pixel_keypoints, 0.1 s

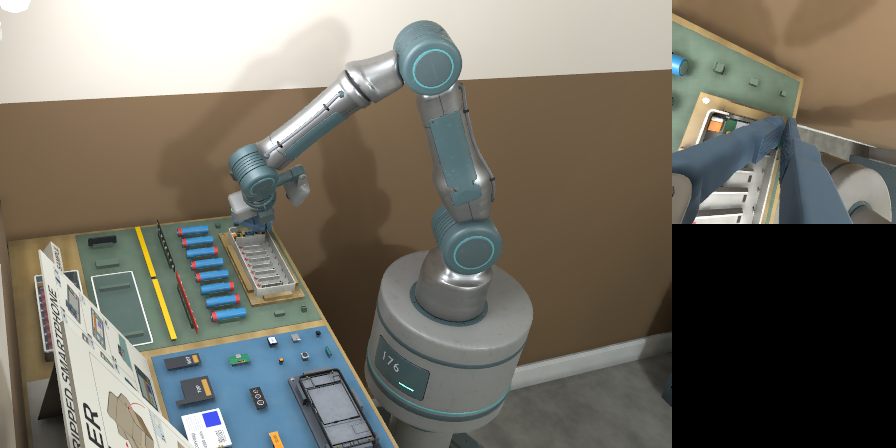R -154 -1 1640, 0 40 92, 92 -36 16, 2. Base. Camera 958, 13 -82 -55

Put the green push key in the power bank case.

R423463500421503500437494501 B500500500
